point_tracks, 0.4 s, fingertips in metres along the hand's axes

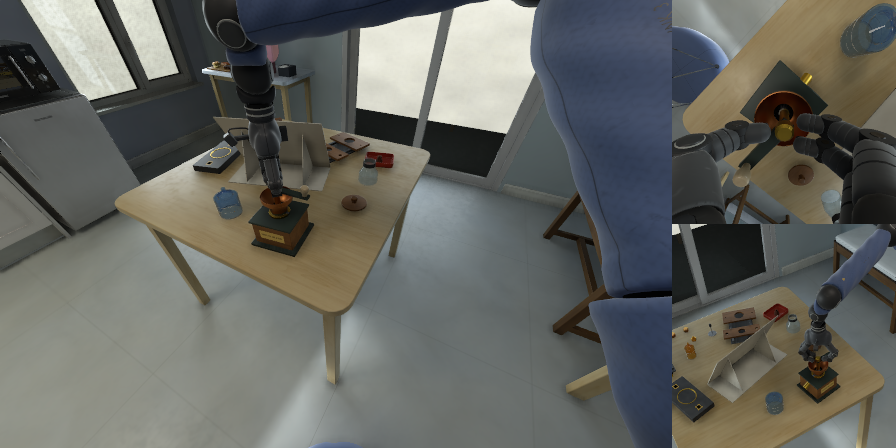R -160 -98 662, 0 73 68, -30 -65 69, 28, tips 0 -27 158, 15 24 160, -15 23 160. Base. Camera 555, 0 -74 -68
0: (265.4, 142.1, 0.580)
1: (275.1, 190.7, 0.645)
2: (272.7, 180.6, 0.678)
3 thumb: (0.000, -0.027, 0.158)
4 index: (0.015, 0.024, 0.160)
5 middle: (-0.015, 0.023, 0.160)
base: (0.000, 0.000, 0.000)

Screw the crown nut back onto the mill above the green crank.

0: (265.6, 141.4, 0.579)
1: (279.1, 189.1, 0.648)
2: (268.8, 181.4, 0.673)
3 thumb: (0.000, -0.026, 0.158)
4 index: (0.015, 0.025, 0.160)
5 middle: (-0.015, 0.024, 0.160)
